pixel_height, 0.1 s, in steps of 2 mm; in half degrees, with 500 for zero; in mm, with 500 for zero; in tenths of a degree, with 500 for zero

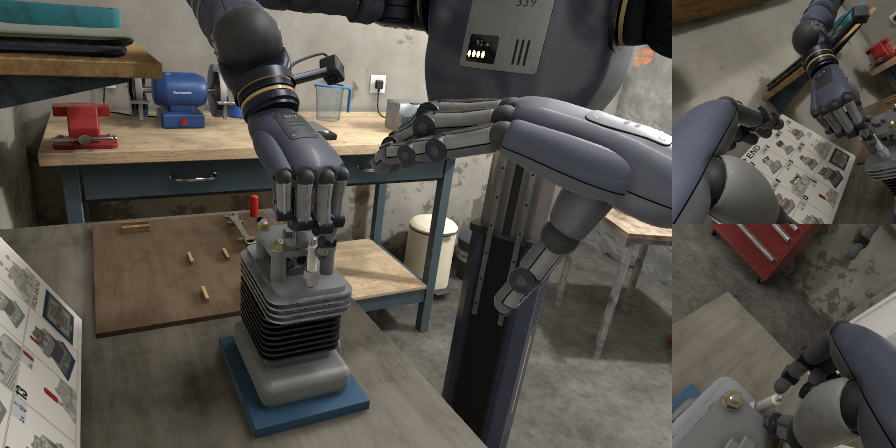R -9 214 490, 4 100 -5, 61 -6 -79, 7, tips 14 31 124, 16 62 126, 6 44 74, -10 40 66, -21 39 60. L 90 120 320, -51 76 39, 60 65 -47, 96, tips 15 12 123, 21 -106 124, 4 -107 125, -13 -107 121, -28 -103 103. Base. Camera 1286, 3 36 93, 100 -7 0

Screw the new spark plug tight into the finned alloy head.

R310243535500462500503t499497501i500500500m500500500r500500500l500500500 L456224583500500500500t500499501i500500500m500501500l500498500 B500500500
